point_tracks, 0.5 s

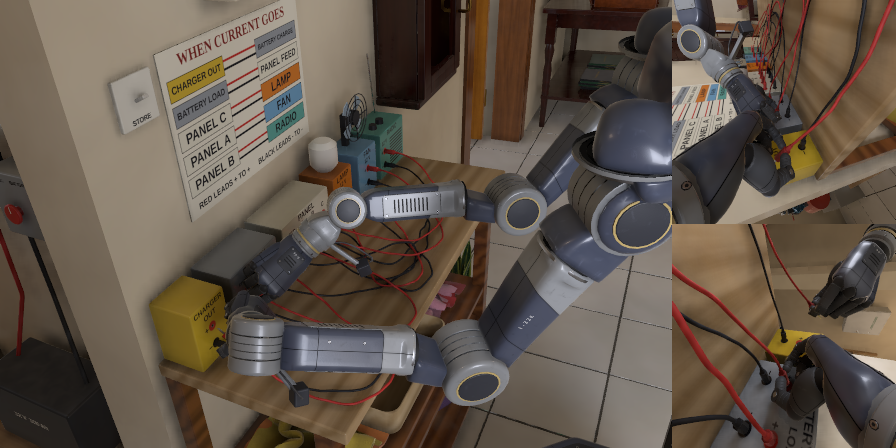R -148 132 1130, -62 45 65, -43 50 -75, 1, tips 21 35 107, 19 57 107, 7 45 63, -10 43 56, -22 42 51. L -170 187 997, -64 39 66, -46 50 -74, 1, tips 18 -35 107, 18 -57 108, 6 -46 63, -10 -44 56, -22 -42 51. Base. Camera 757, -7 -85 -52
0: (291.3, 269.5, 1.053)
1: (256.6, 292.4, 1.138)
2: (250.5, 299.3, 1.123)
3: (0.021, 0.035, 0.107)
4: (0.019, 0.057, 0.107)
5: (0.007, 0.045, 0.063)
6: (-0.010, 0.043, 0.056)
7: (-0.022, 0.042, 0.051)
10: (271.6, 317.6, 0.918)
11: (224.9, 343.8, 0.989)
12: (232.7, 335.4, 1.005)
13: (0.018, -0.035, 0.107)
14: (0.018, -0.057, 0.108)
15: (0.006, -0.046, 0.063)
16: (-0.010, -0.044, 0.056)
17: (-0.022, -0.042, 0.051)
base: (0.000, 0.000, 0.000)

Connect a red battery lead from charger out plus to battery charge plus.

0: (283.8, 264.3, 1.062)
1: (248.9, 286.7, 1.147)
2: (242.9, 293.2, 1.132)
3: (0.020, 0.055, 0.094)
4: (0.022, 0.040, 0.095)
6: (-0.010, 0.044, 0.055)
7: (-0.021, 0.042, 0.051)
10: (271.1, 317.6, 0.919)
11: (224.7, 343.8, 0.990)
12: (232.2, 335.7, 1.006)
13: (0.018, -0.045, 0.102)
14: (0.021, -0.047, 0.102)
16: (-0.011, -0.043, 0.056)
